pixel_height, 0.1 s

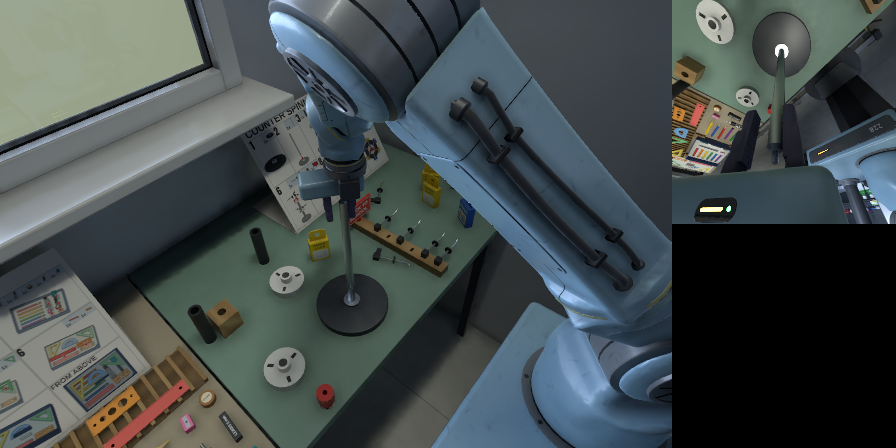R -15 460 517, 0 100 0, 99 0 16, 28. Base. Camera 738, -6 69 72, 100 8 0

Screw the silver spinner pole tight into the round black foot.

R349210278500500500500 B500500500
